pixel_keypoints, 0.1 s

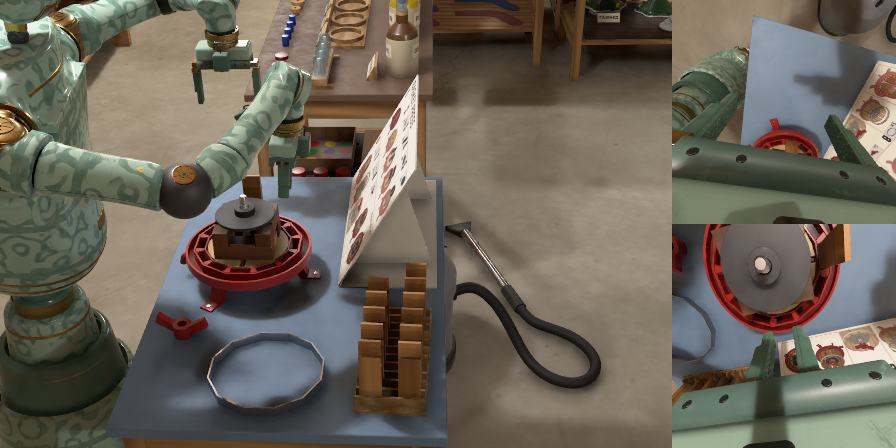R -97 -70 1832, -4 84 54, 9 -54 84, 24. L -227 -269 2056, 4 84 54, 100 0 -9, 110. Base. Camera 1915, -4 -84 -53

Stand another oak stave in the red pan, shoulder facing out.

R466383474470477474473459475 L387231500423309500363310500 B500500500
